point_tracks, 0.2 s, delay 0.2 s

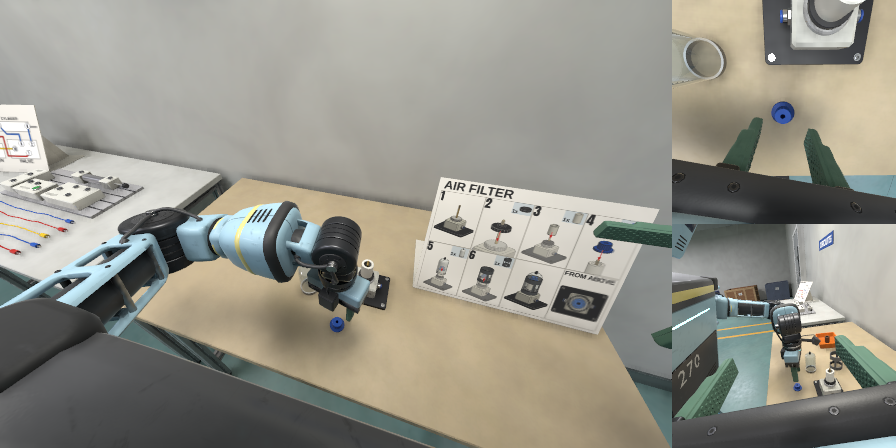R 297 50 217, -94 -17 28, 31 -70 64, 110. L 5 186 494, 1 73 69, 86 34 -38, 48. Base. Head 15 42. Camera 1409, 0 -74 -67
0: (837.0, 308.7, 0.183)
1: (687.6, 345.4, 0.176)
2: (610.1, 226.8, 0.258)
10: (337.0, 276.4, 0.412)
11: (350.9, 314.9, 0.481)
12: (324.2, 299.9, 0.507)
base: (0.000, 0.000, 0.000)
head: (0.267, 0.736)

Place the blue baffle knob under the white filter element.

0: (837.2, 308.7, 0.183)
1: (687.8, 345.4, 0.176)
2: (610.2, 226.8, 0.258)
10: (336.4, 278.3, 0.414)
11: (348.0, 316.3, 0.483)
12: (324.5, 303.0, 0.506)
head: (0.265, 0.736)
